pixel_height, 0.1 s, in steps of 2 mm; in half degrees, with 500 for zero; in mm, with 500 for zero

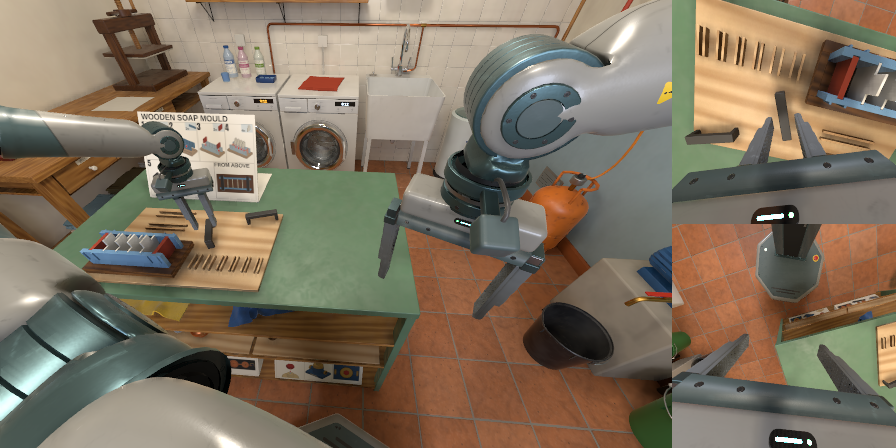R 138 320 193, 0 100 0, -88 0 47, 128. L -393 513 526, 0 100 0, -95 0 -31, 40. Camera 1438, 0 70 71, 100 0 0

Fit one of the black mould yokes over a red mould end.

R428286559500500500500 L204222461500500500500
